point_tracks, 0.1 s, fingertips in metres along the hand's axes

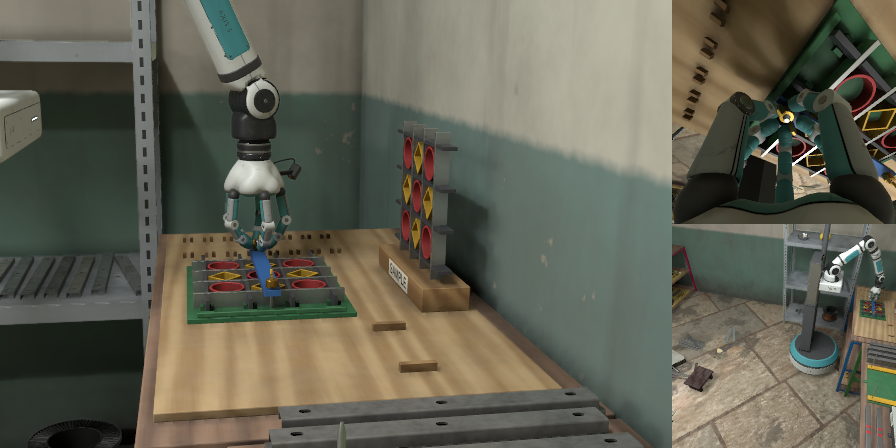R -145 32 1485, -2 98 21, -13 20 -97, 22, tips 0 -19 144, 23 -10 146, 17 15 145, -7 13 141, -13 -5 141. Base. Camera 414, 1 -98 -21
0: (253.2, 174.1, 1.460)
1: (255.9, 238.3, 1.505)
2: (250.5, 243.5, 1.465)
3 thumb: (0.000, -0.019, 0.144)
4 index: (0.023, -0.010, 0.146)
5 middle: (0.017, 0.015, 0.145)
6 ring: (-0.007, 0.013, 0.141)
7 little: (-0.013, -0.005, 0.141)
base: (0.000, 0.000, 0.000)

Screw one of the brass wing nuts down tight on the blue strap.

0: (256.0, 172.2, 1.461)
1: (258.7, 234.1, 1.524)
2: (254.9, 244.1, 1.449)
3 thumb: (0.000, -0.042, 0.146)
4 index: (0.035, -0.012, 0.146)
5 middle: (0.022, 0.028, 0.146)
6 ring: (-0.021, 0.029, 0.146)
7 little: (-0.032, -0.011, 0.146)
